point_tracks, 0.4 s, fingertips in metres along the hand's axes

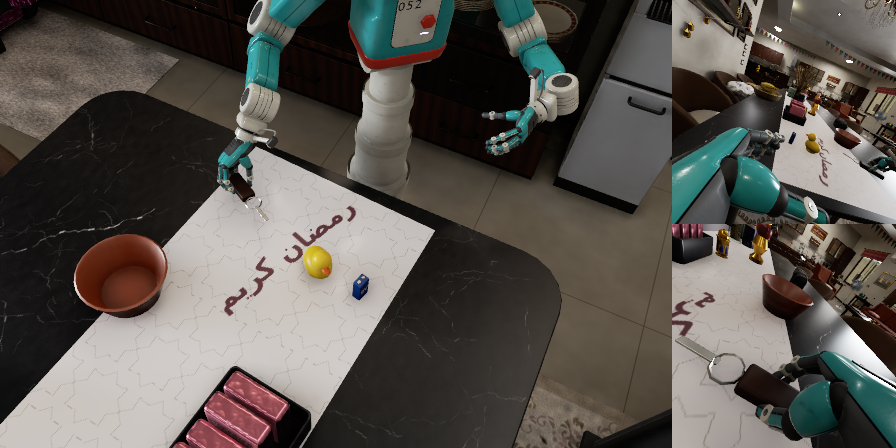R -185 -74 1213, 16 84 52, -89 35 -29, 23, tips 11 13 82, 16 45 83, 4 47 83, -6 26 40, -13 26 36. L 279 -173 1156, -97 10 20, 5 -78 62, 63, tips 10 8 81, 14 -69 82, 3 -70 83, -8 -70 80, -19 -69 68. Camera 1758, 2 -59 -81
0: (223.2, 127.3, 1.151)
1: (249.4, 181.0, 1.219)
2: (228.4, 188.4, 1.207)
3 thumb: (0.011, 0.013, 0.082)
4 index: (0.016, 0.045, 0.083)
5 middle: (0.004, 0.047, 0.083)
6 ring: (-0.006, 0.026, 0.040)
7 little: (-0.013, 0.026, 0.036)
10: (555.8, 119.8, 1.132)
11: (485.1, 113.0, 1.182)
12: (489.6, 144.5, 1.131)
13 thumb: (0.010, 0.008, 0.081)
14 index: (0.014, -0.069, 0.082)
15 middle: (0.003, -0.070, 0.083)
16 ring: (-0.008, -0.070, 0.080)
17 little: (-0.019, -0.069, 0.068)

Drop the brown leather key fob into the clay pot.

0: (191.8, 129.6, 1.085)
1: (214.5, 190.9, 1.143)
2: (199.0, 194.6, 1.136)
3 thumb: (0.013, 0.039, 0.073)
4 index: (0.014, 0.032, 0.079)
5 middle: (0.004, 0.035, 0.078)
6 ring: (-0.006, 0.026, 0.038)
7 little: (-0.013, 0.026, 0.034)
10: (555.8, 120.0, 1.132)
11: (485.1, 113.2, 1.182)
12: (489.5, 144.7, 1.131)
